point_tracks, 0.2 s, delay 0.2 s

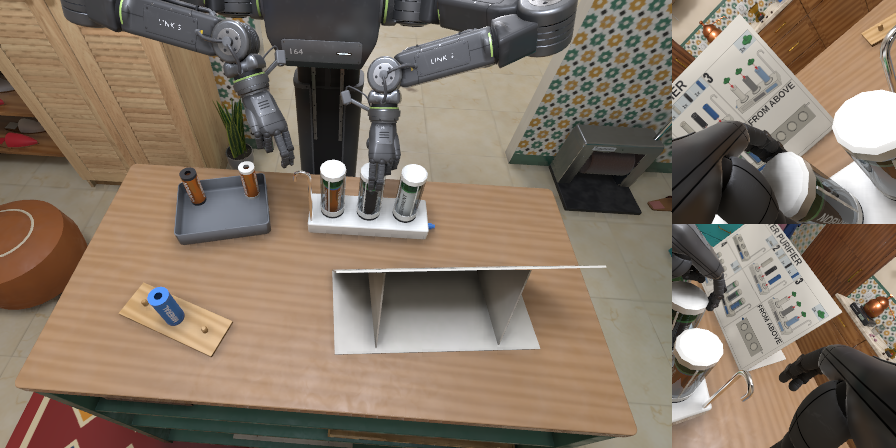R -116 -150 763, -2 59 80, 52 69 -50, 70, tips 13 -2 105, 20 80 106, 6 80 106, -8 34 55, -18 33 50. L 81 -110 836, -4 58 82, -2 -82 58, 62, tips 13 -2 104, 20 -76 105, 5 -76 105, -8 -34 55, -18 -33 49. Base. Camera 775, 2 -59 -80
0: (269.8, 96.4, 0.667)
1: (267.1, 135.0, 0.786)
2: (287.0, 161.9, 0.741)
3: (0.013, -0.002, 0.105)
4: (0.020, 0.080, 0.106)
5: (0.006, 0.080, 0.106)
6: (-0.008, 0.034, 0.055)
7: (-0.018, 0.033, 0.050)
10: (379.1, 130.4, 0.738)
11: (370.6, 159.4, 0.860)
12: (373.4, 187.1, 0.813)
13: (0.013, -0.002, 0.104)
14: (0.020, -0.076, 0.105)
15: (0.005, -0.076, 0.105)
16: (-0.008, -0.034, 0.055)
17: (-0.018, -0.033, 0.049)
base: (0.000, 0.000, 0.000)

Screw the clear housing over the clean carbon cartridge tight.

0: (268.5, 96.4, 0.667)
1: (266.1, 135.0, 0.786)
2: (286.0, 161.9, 0.741)
3: (0.013, -0.003, 0.105)
5: (0.006, 0.080, 0.105)
6: (-0.008, 0.034, 0.056)
10: (377.7, 129.2, 0.738)
11: (361.6, 161.2, 0.855)
12: (382.6, 184.8, 0.814)
13: (0.012, -0.002, 0.104)
14: (0.020, -0.077, 0.106)
15: (0.005, -0.077, 0.105)
